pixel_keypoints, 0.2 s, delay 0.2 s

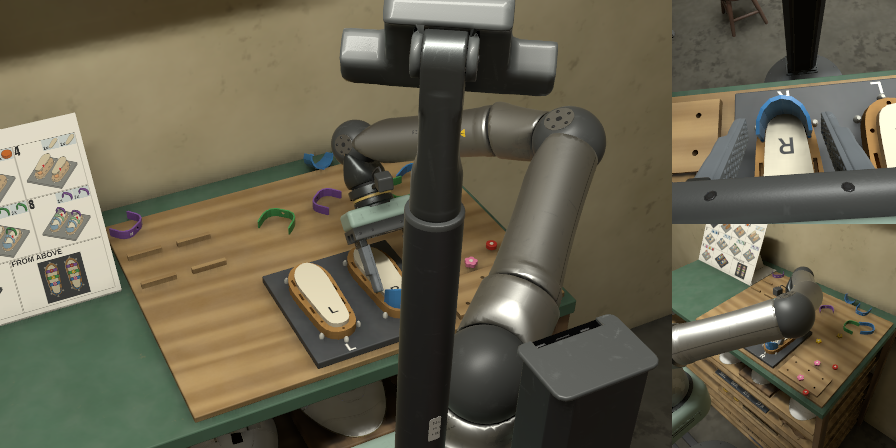R 98 85 1642, 30 95 -8, -91 26 -32, 63. Base. Camera 1141, -1 -80 -61

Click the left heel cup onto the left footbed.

R549434526580541516526546533
